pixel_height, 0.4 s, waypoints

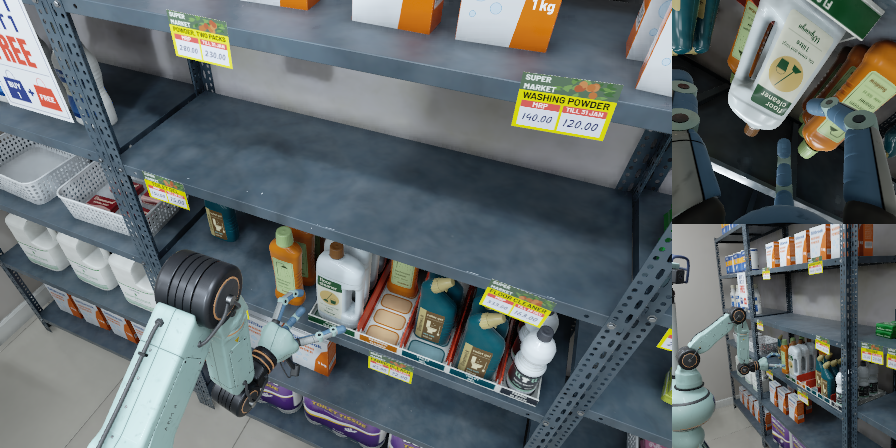R -71 926 690, 54 -1 84, -84 0 54, 103, tips 0 -103 136, 33 19 147, -33 19 146. Base. Camera 1071, 0 69 72, 100 0 0

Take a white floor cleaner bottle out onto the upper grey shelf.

R305306145500500500518t500522510i521513500m478512500 B500500500
